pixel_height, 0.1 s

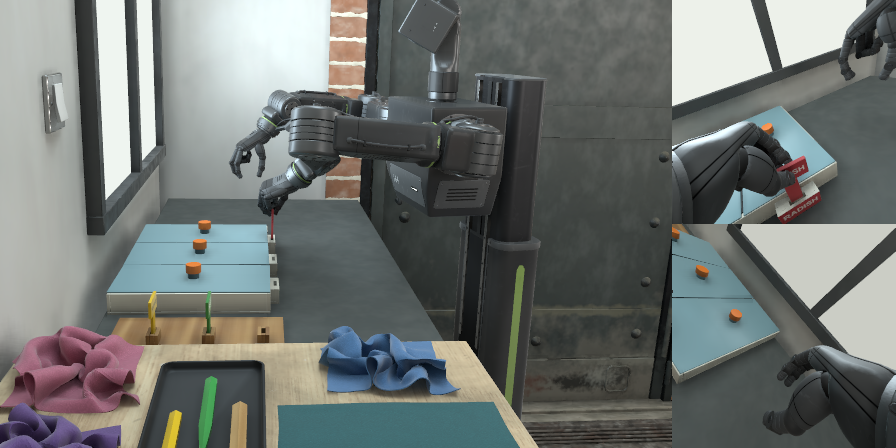R -216 349 1875, 0 100 -1, -93 0 -36, 39, tips 13 13 104, 20 65 105, 6 66 105, -9 34 55, -18 33 50. L -139 401 1688, -10 90 42, 100 8 5, 0, tips 10 -33 104, 18 -45 105, 3 -44 105, -9 -36 47, -18 -35 43. Base. Camera 501, 1 25 97, 100 -3 0

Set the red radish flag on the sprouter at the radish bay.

R248172152500500500501t500500500r500500500l500500500 L271209099500499500500t500479490i499511495m501511494r500501500l500500500 B500500500
